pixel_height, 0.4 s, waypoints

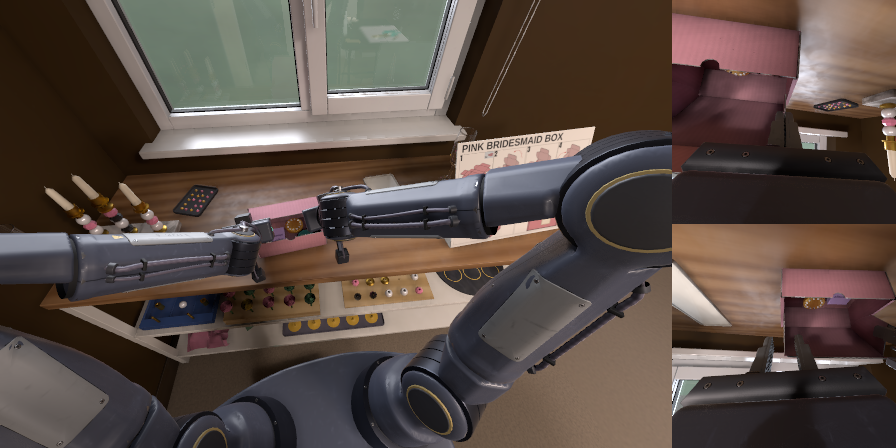R -30 464 426, -18 71 68, -94 8 -33, 30. L -221 505 419, -21 59 78, -96 2 -27, 1. Base. Head -14 50. Camera 622, 0 77 64, 100 0 0

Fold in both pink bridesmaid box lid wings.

R327208185482477478509 L252224115499500499499 B500500500
